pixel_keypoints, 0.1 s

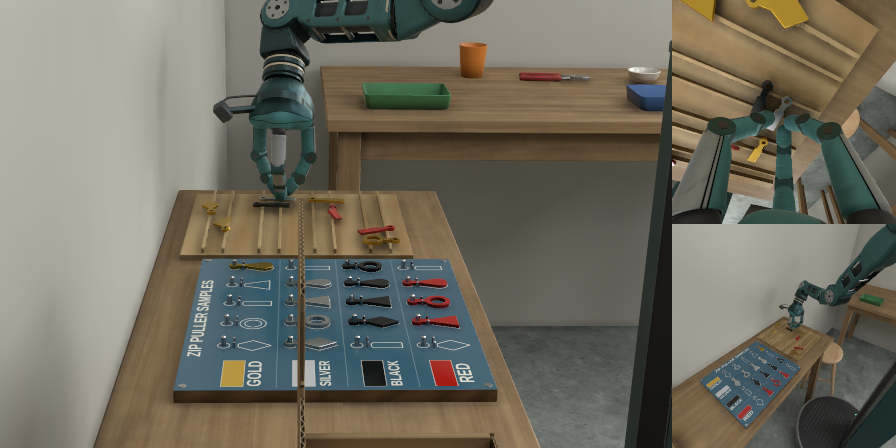R -78 -55 1591, -2 94 33, 7 -33 94, 9, tips 0 -22 152, 8 5 152, -6 4 152. Base. Camera 1302, 2 -95 -33

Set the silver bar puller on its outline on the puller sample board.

R446322499445446502446440497t500505500i496498500m502499501 B500500500
